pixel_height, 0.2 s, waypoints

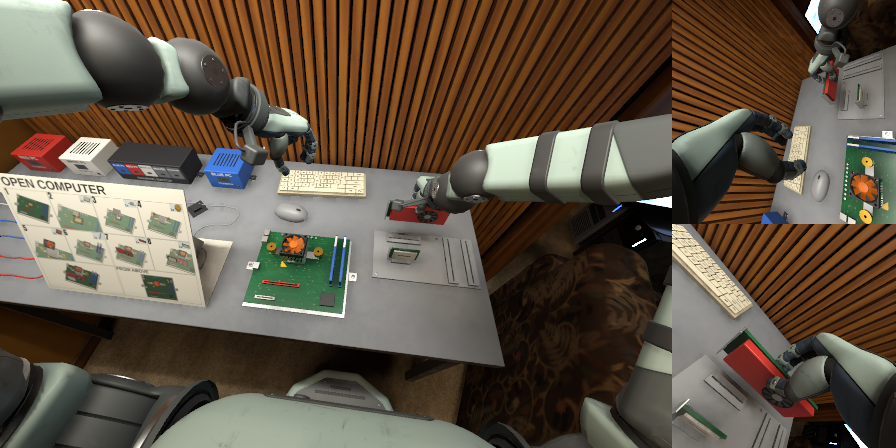R 195 484 398, 1 100 7, 12 -7 99, 10, tips 12 26 104, 19 48 106, 5 49 105, -8 35 48. L -70 307 348, 1 100 4, -71 4 -70, 32, tips 13 -17 104, 20 -62 105, 5 -62 105, -8 -34 55. Base. Head 7 54. Camera 649, 0 81 58, 100 0 0

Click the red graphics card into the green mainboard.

R418201177500500500490t506536480i497480490m499483490r500500500 L295162342500500500499t500500500i500499500m499499499r500500500 B500500500
